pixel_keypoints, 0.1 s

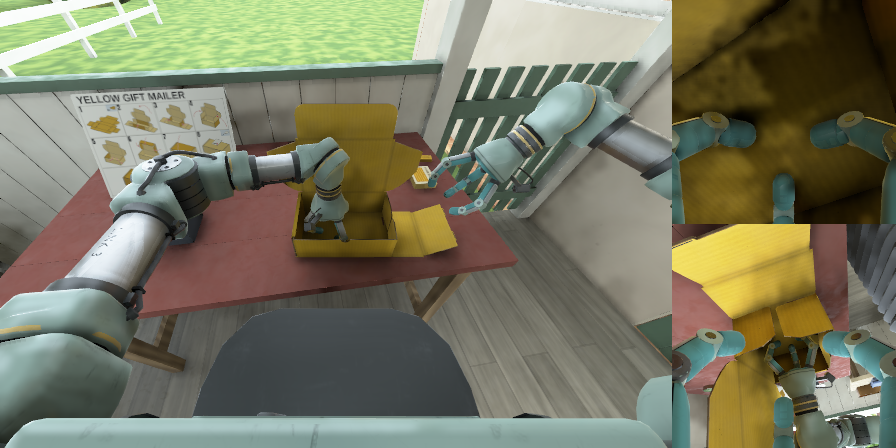R 255 -67 530, -62 54 58, -57 21 -80, 71, tips 0 -43 146, 37 21 146, -38 21 146. L -13 24 658, 3 66 75, -100 2 2, 47, tips 0 30 132, 28 -16 133, -27 -16 132. Base. Head 0 49. Camera 513, 0 -66 -75

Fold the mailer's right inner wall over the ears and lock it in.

R670425563623475544611463553t500498501i500500500m500500500 L493470509481514508507513508t500502502i504494504m499500501 B500500500 E500499
